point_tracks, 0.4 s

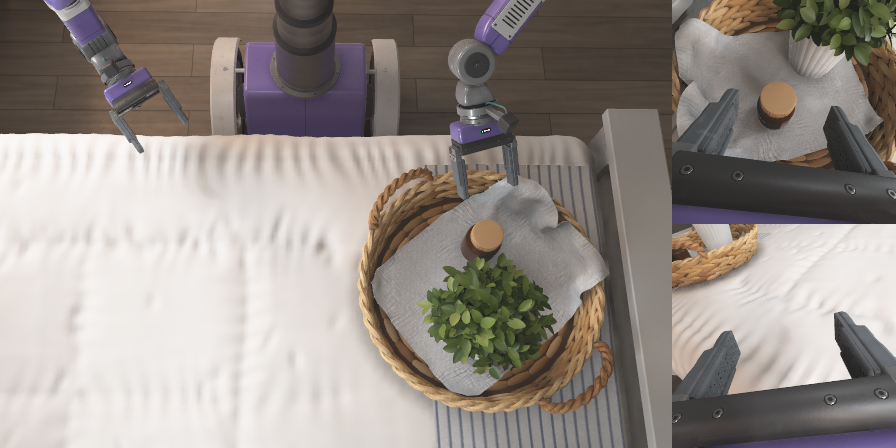R -346 -182 1418, 58 81 2, -79 57 -22, 94. L 272 -71 1288, 20 90 38, -96 26 -12, 84. Camera 1399, 3 -32 -95
0: (124.4, 81.6, 1.416)
1: (184.0, 115.7, 1.431)
2: (135.5, 146.8, 1.406)
10: (478.3, 119.5, 1.242)
11: (459.4, 190.9, 1.282)
12: (513.5, 176.0, 1.294)

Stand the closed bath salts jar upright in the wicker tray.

done
